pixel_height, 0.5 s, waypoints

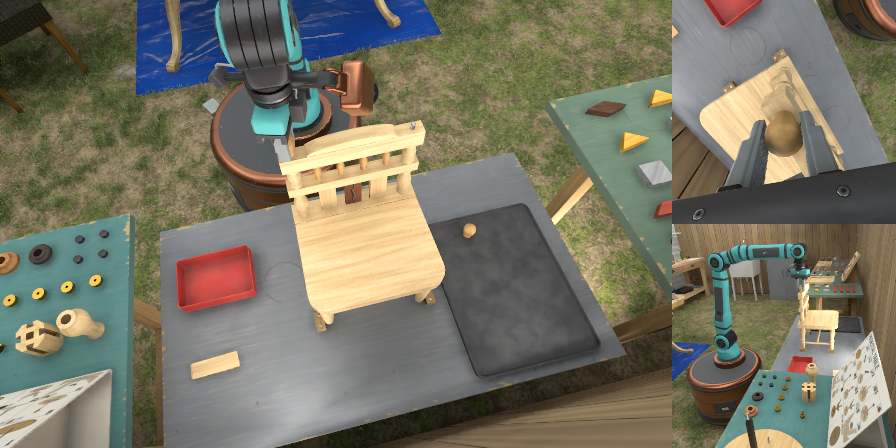R -116 537 436, 0 100 0, 10 0 100, 29. Base. Camera 970, -5 88 46, 100 6 0

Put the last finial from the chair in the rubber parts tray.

R285144436500367500471 B500500500
